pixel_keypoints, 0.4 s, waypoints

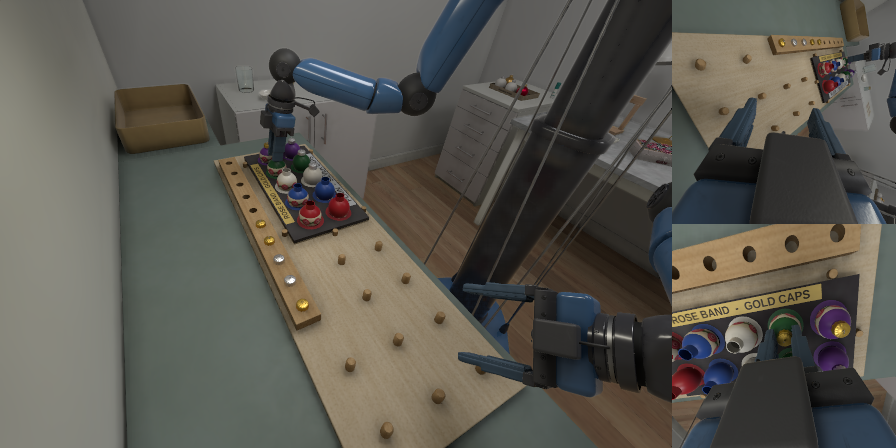R -168 -194 844, -22 78 58, -47 -61 64, 23. L 179 128 394, -67 6 74, 17 -96 23, 75. Base. Camera 511, 7 -75 -66

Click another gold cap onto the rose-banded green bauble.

R444331501443402495435388507 L755679500 B500500500
